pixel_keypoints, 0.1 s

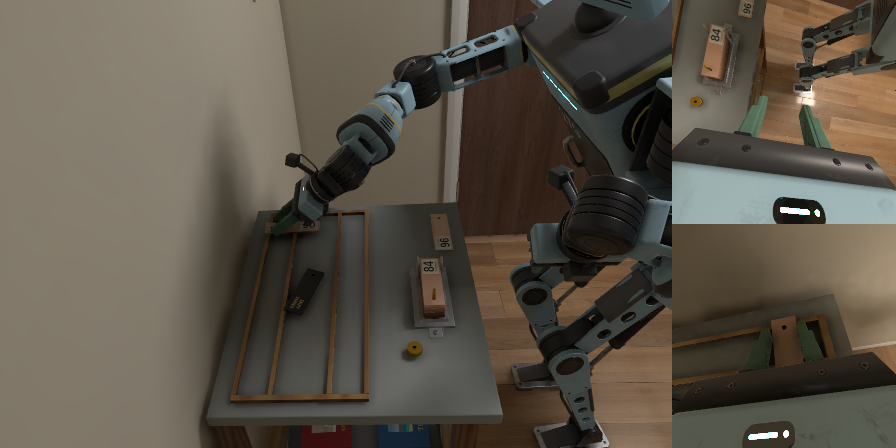R -126 -1 1194, -71 54 45, 2 -62 79, 36. L 324 59 800, 11 33 94, 99 -3 -11, 46. Base. Camera 754, -9 -78 -62

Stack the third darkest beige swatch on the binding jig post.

R480451500441502512442493488
